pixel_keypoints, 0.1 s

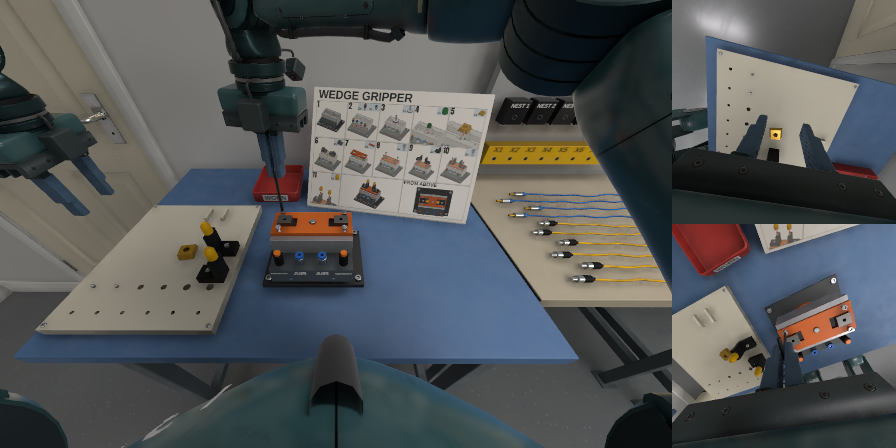R -102 -94 383, -2 75 67, 98 15 -14, 4. L -419 -45 384, 0 72 69, 0 -69 72, 46. Base. Head 0 43. Camera 1246, 0 -73 -68

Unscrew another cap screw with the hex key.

R423302508432421498443419516 L190354505270443503240478503 B500500500
